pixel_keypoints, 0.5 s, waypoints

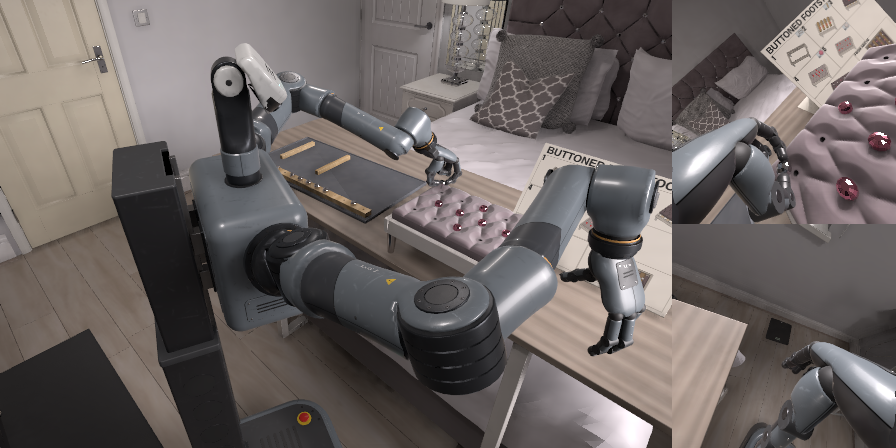R 414 139 715, -14 50 85, 34 83 -44, 96, tips 17 -13 122, 29 102 125, 6 107 124, -18 107 121. L 299 -112 1234, 2 82 57, -89 27 -36, 7, tips 16 -30 107, 25 -61 109, 6 -45 64, -14 -42 57. Base. Camera 767, -2 -83 -56

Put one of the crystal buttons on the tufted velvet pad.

Rt500500500i501503498m500500500r500500500 L610387501602446503607443500t502493498i500507496m500500500r500500500
